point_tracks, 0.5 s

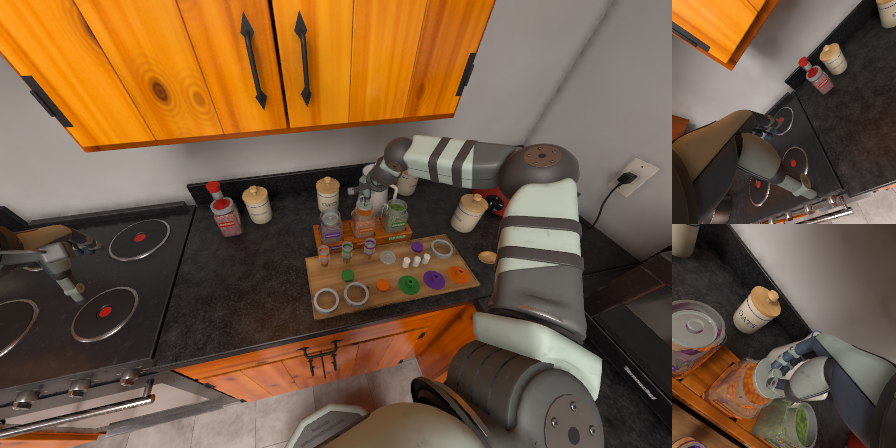R 91 -75 744, 0 68 73, -17 -72 67, 10, tips 12 27 104, 20 49 106, 5 50 105, -9 36 47. L -389 73 366, 0 68 73, 43 66 -62, 81, tips 13 10 103, 18 -89 104, 3 -89 105, -11 -90 102. Base. Camera 668, 0 -68 -73
0: (367.7, 167.2, 0.656)
1: (364.9, 202.6, 0.734)
2: (362.6, 196.5, 0.754)
3: (0.012, 0.027, 0.104)
4: (0.020, 0.049, 0.106)
5: (0.005, 0.050, 0.105)
6: (-0.009, 0.036, 0.047)
10: (9.4, 215.3, 0.279)
11: (79.3, 296.9, 0.335)
12: (93.6, 246.4, 0.397)
13: (0.013, 0.010, 0.103)
14: (0.018, -0.089, 0.104)
15: (0.003, -0.089, 0.105)
16: (-0.011, -0.090, 0.102)
base: (0.000, 0.000, 0.000)

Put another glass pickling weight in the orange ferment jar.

0: (368.3, 169.7, 0.659)
1: (365.1, 203.6, 0.740)
2: (363.5, 199.5, 0.753)
3: (0.015, 0.043, 0.099)
4: (0.018, 0.041, 0.103)
5: (0.005, 0.043, 0.102)
10: (9.2, 215.4, 0.278)
11: (79.4, 297.1, 0.335)
12: (93.7, 246.4, 0.397)
